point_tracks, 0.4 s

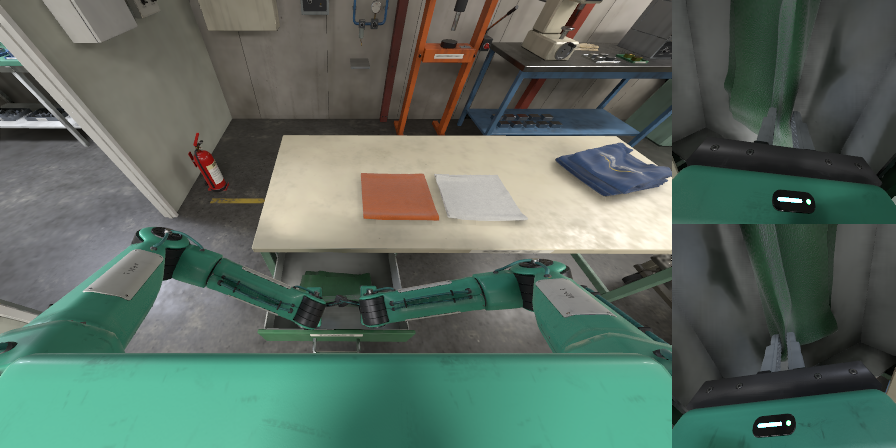R 100 271 787, 0 23 97, 1 -97 23, 10. L -66 277 783, 1 25 97, 0 97 -25, 23. Base. Head 0 52. Camera 1493, 0 -62 -79
0: (368.4, 304.3, 0.670)
1: (363.5, 304.8, 0.783)
2: (363.4, 295.8, 0.790)
10: (312.1, 305.8, 0.667)
11: (315.9, 308.6, 0.778)
12: (316.1, 295.7, 0.789)
base: (0.000, 0.000, 0.000)
head: (0.000, 0.901)

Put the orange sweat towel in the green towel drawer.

0: (368.7, 302.2, 0.671)
1: (363.9, 307.8, 0.780)
2: (363.6, 291.0, 0.795)
10: (312.1, 304.0, 0.668)
11: (315.6, 310.1, 0.775)
12: (316.0, 293.1, 0.791)
head: (0.002, 0.901)
